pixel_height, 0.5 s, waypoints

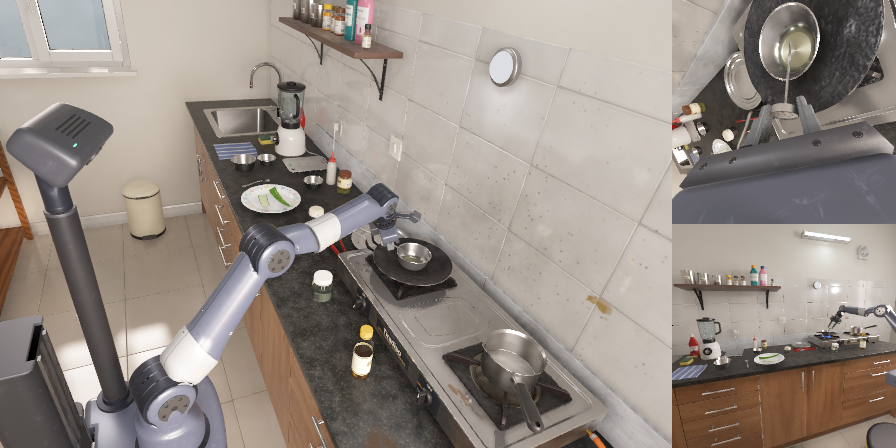R 211 702 1065, 25 85 47, 23 42 -88, 37. Base. Camera 931, 4 53 85, 100 -8 0

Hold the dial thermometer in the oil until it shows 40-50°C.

R389243212500500503490
